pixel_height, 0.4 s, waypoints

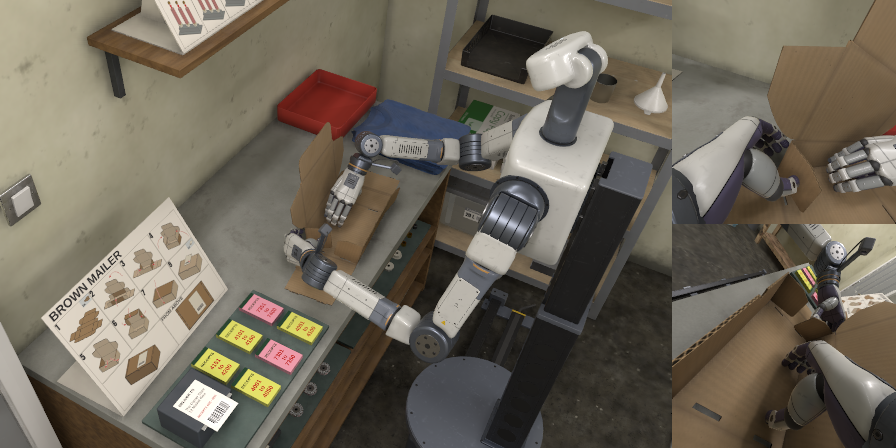R 92 1328 1421, -18 98 5, -38 -2 -93, 71, tips 13 3 124, 20 88 125, 4 91 125, -13 93 121, -27 91 108. L -8 1296 1287, 33 50 80, 92 0 -38, 44, tips 14 -17 124, 21 -76 126, 4 -76 125, -12 -77 122, -27 -78 109. Base. Camera 1346, 4 69 72, 100 -5 0

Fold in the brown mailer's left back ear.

R343217000502501497502t502499500i501503501m500500500r500500500l500501499 L313232044501500499459t503472494i500516497m500508498r500507500l500507500 B500500500
